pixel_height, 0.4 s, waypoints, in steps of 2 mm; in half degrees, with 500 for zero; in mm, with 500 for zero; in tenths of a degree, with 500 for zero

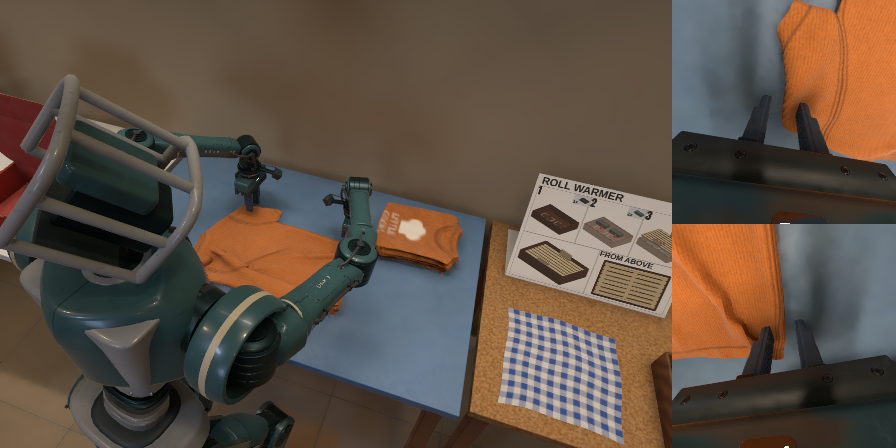R 85 992 854, -3 100 -7, 24 8 97, 27. L -223 986 1004, -2 100 -6, -38 -6 -92, 31. Base. Camera 1808, 3 73 68, 100 -4 0

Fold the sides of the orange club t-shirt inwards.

R350243407500500500500 L252203410500500500500 B500500500
